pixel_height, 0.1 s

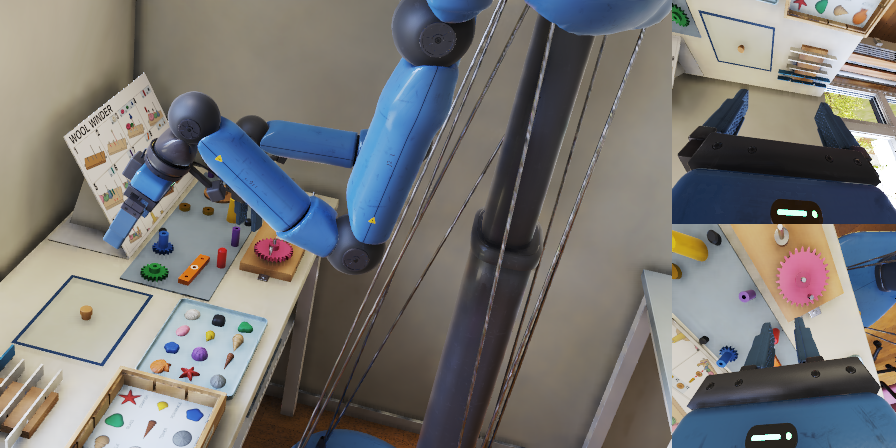R -50 953 1607, 6 99 12, 86 1 -52, 30. L -223 715 1154, -42 90 9, -20 0 -98, 94. Base. Camera 1071, 8 50 86, 99 -15 0

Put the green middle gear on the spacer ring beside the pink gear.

R228215137496495502504 L128221356 B500500500
